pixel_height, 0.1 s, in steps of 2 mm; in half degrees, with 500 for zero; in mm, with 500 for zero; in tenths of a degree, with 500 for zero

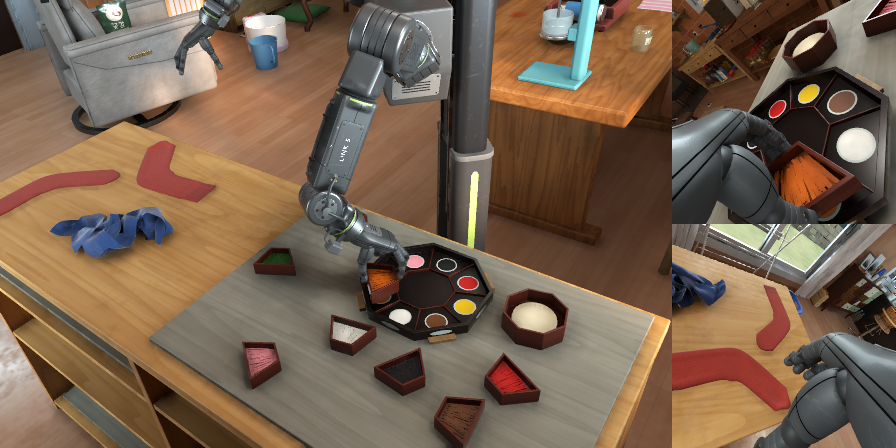R -394 546 1446, 0 100 0, -100 0 -10, 81, tips 13 -10 103, 18 89 104, 3 90 105, -11 90 102, -24 88 86. L 24 756 851, 3 100 -4, -99 2 -14, 52, tips 13 -5 105, 20 -69 105, 6 -69 105, -9 -35 48, -18 -34 43. Base. Camera 1681, -5 59 80, 100 9 0

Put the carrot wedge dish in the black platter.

R200067567500500500500 L382278457500500500485t501482499i500509499m500508498r500499499l500499500 B500500500
